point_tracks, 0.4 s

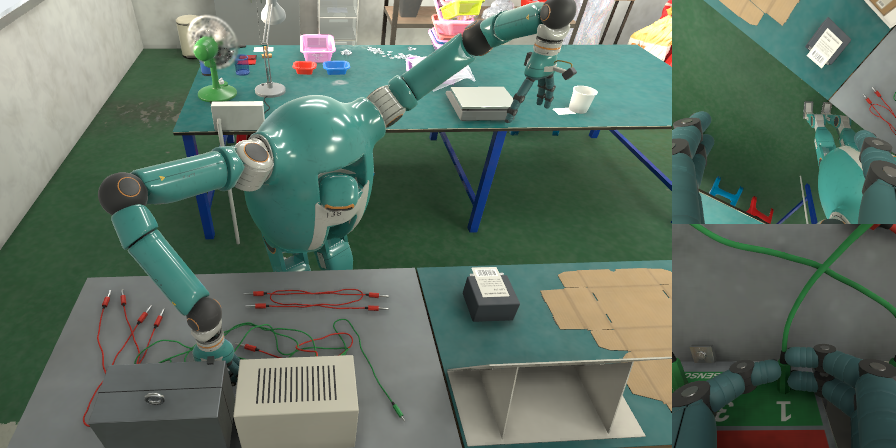R -278 381 1102, 0 81 59, 99 -7 10, 3, tips 0 -11 130, 12 9 130, -12 10 131. L 490 -294 1171, -2 76 65, -79 39 -47, 126, tips 0 75 145, 12 -74 147, -12 -74 147. Base. Camera 1052, 2 -76 -65
0: (211.8, 348.7, 1.032)
1: (214.7, 381.5, 1.101)
2: (224.5, 380.6, 1.103)
3: (0.000, -0.011, 0.130)
4: (0.012, 0.009, 0.130)
5: (-0.012, 0.010, 0.131)
10: (541.2, 61.5, 1.093)
11: (509.2, 115.8, 1.136)
12: (543.1, 100.5, 1.205)
13: (0.000, 0.075, 0.145)
14: (0.012, -0.074, 0.147)
15: (-0.012, -0.074, 0.147)
base: (0.000, 0.000, 0.000)

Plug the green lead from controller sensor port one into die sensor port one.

0: (210.7, 341.1, 1.021)
1: (210.1, 375.2, 1.089)
2: (226.9, 373.6, 1.093)
3: (0.000, -0.019, 0.130)
4: (0.012, 0.017, 0.131)
5: (-0.012, 0.017, 0.130)
10: (541.3, 61.5, 1.093)
11: (509.2, 115.8, 1.137)
12: (543.1, 100.5, 1.206)
